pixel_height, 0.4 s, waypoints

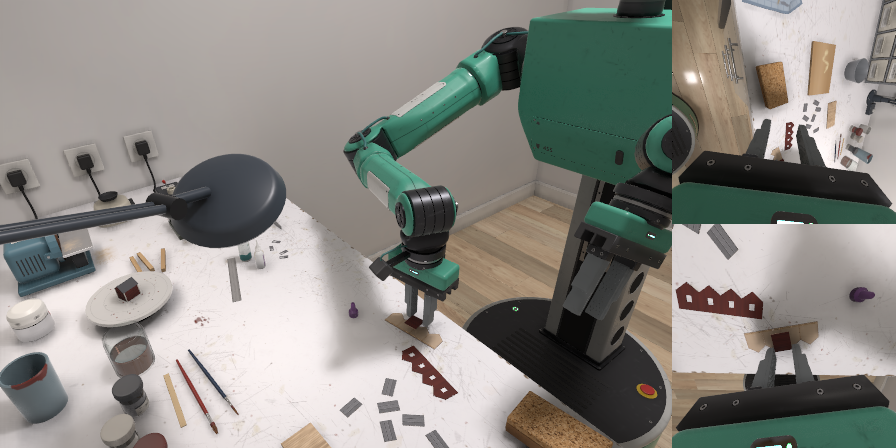R 113 533 577, -1 100 1, -72 -1 70, 24. L 288 381 411, -42 86 -28, -82 -49 -29, 38. Camera 560, -3 51 86, 100 7 0

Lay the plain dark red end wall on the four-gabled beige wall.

R419314024500500500498 L586304179501500499500
